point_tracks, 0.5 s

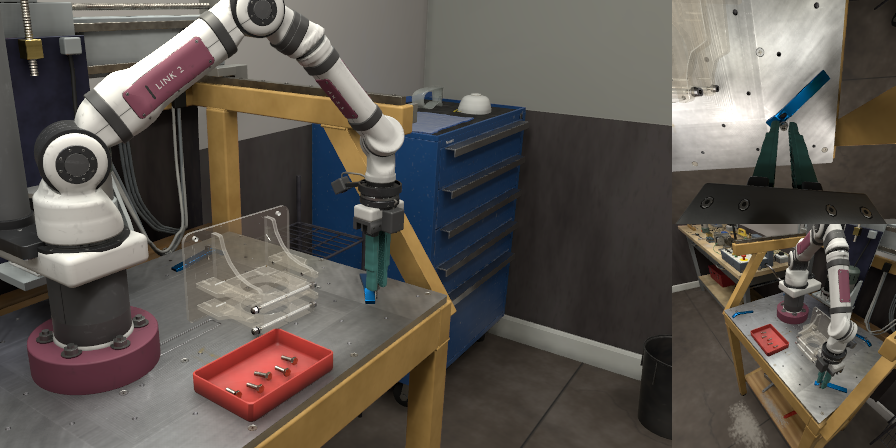R 68 96 1099, -1 94 33, 71 -22 66, 13. Camera 483, 1 -94 -33
0: (378.1, 212.3, 1.060)
1: (369.0, 282.9, 1.088)
2: (382.3, 277.3, 1.110)

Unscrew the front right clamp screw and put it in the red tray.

0: (377.9, 212.1, 1.059)
1: (369.8, 280.6, 1.095)
2: (381.1, 279.2, 1.101)
